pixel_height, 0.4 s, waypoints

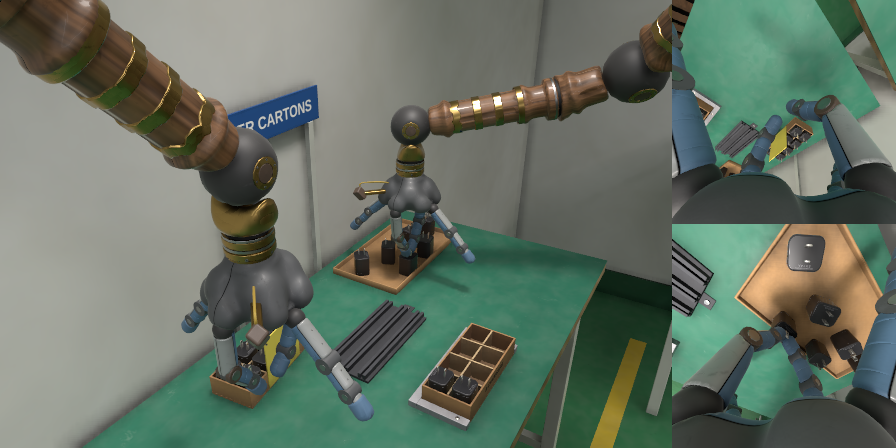R 139 612 1091, 0 100 0, 59 0 80, 0, tips 0 -10 180, 146 0 157, 0 10 180, -146 0 158. L -106 483 546, 1 100 1, -58 2 -81, 16, tips 0 18 179, 146 0 158, 0 -17 179, -146 0 157. Camera 682, -2 45 89, 100 4 0

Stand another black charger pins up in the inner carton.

R409226126t500511492i489500509m500483488r510500508 L267372199500500500499t500500500i499500500m500499499r501500501
